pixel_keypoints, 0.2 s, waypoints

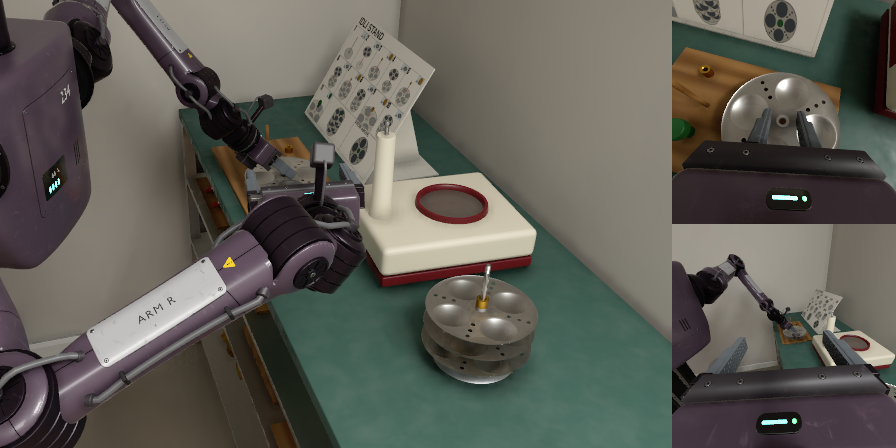R -49 -61 994, -19 -44 88, 98 -8 16, 110. L -112 -120 1683, 57 43 70, 53 46 -71, 36. Base. Camera 837, 4 -85 -52

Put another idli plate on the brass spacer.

R476489500412434500511423500 L413376500450420507445414493 B500500500
